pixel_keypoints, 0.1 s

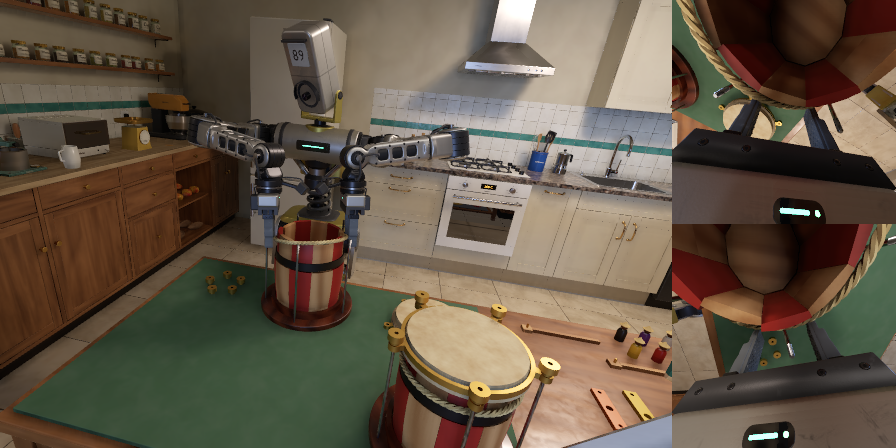R -169 38 903, -3 97 23, 11 24 -97, 60. L 38 37 928, -3 97 23, -12 -23 97, 60. Base. Camera 572, 8 -93 -36

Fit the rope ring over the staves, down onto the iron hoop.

R432447512434513499432521497 L513445509511510498516518496 B500500500
